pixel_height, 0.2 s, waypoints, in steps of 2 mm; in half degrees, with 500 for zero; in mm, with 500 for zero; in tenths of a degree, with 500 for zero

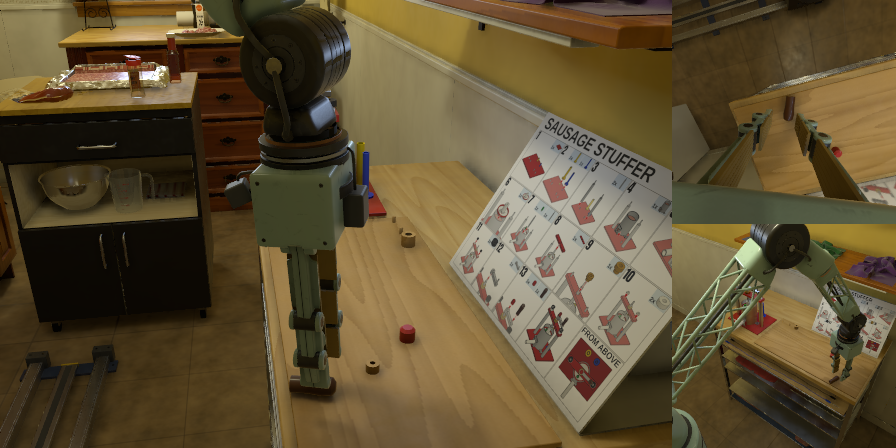R -21 430 594, 5 100 0, 22 -1 97, 46. Base. Camera 1378, 0 41 91, 100 1 0

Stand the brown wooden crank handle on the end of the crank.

R321357470499500499500 B500500500
